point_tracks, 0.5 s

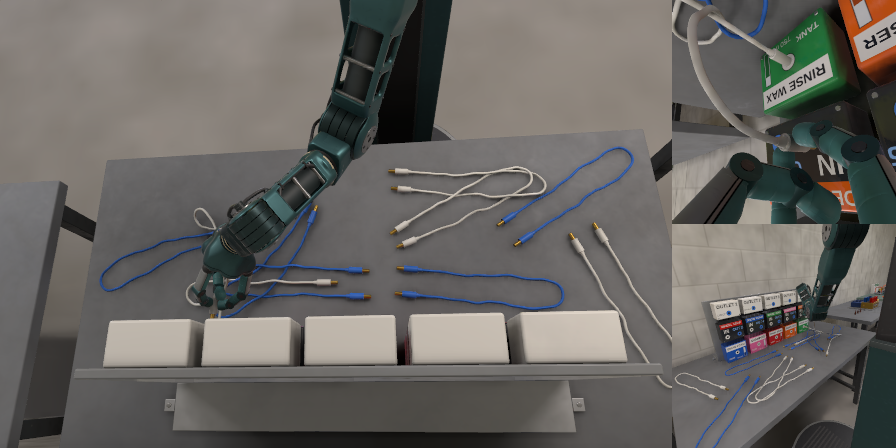R -227 138 892, -38 77 51, 29 62 -73, 21, tips 0 29 106, 15 8 154, -8 5 151. Base. Camera 1799, -11 -32 -94
0: (229.9, 249.3, 0.831)
1: (211.4, 289.5, 0.907)
2: (213.7, 305.6, 0.877)
3: (0.000, 0.029, 0.106)
4: (0.015, 0.008, 0.154)
5: (-0.008, 0.005, 0.151)
base: (0.000, 0.000, 0.000)

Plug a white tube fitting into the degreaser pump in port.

0: (231.8, 254.9, 0.839)
1: (214.4, 296.7, 0.911)
2: (216.3, 307.1, 0.893)
4: (-0.008, -0.004, 0.139)
5: (0.009, -0.005, 0.139)
